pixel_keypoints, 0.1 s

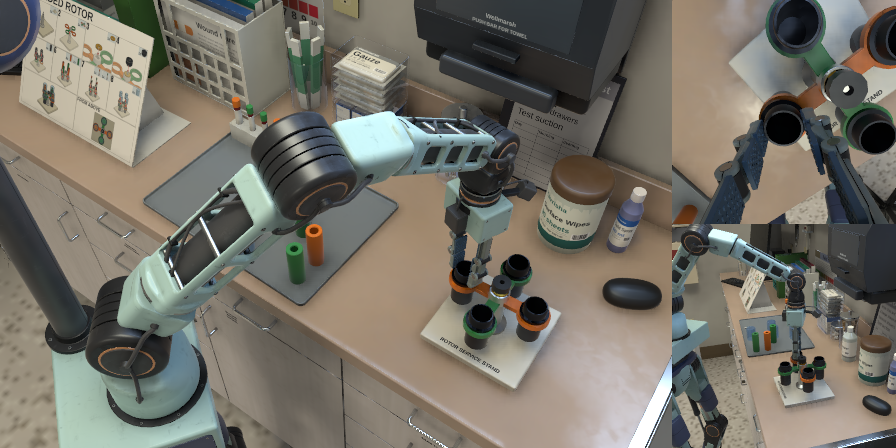R 226 74 1181, 3 67 74, 50 64 -59, 39. Base. Camera 1077, -3 -66 -75

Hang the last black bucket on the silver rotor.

R637494499616542503641583496 B500500500
